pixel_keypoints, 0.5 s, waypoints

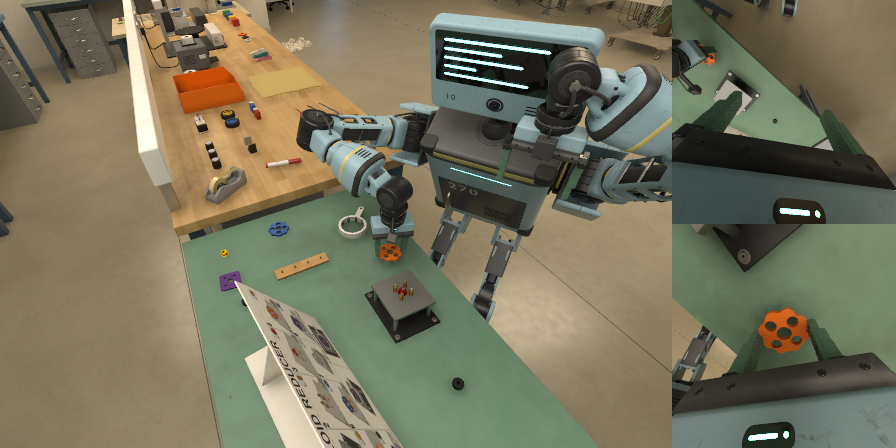R 157 77 1051, 5 74 68, -100 9 -3, 62. L 388 -82 719, 6 74 67, 82 35 -45, 110. Base. Camera 809, -5 -74 -68

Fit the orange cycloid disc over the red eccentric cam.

R567501330576548352550560338 L715354500 B500500500
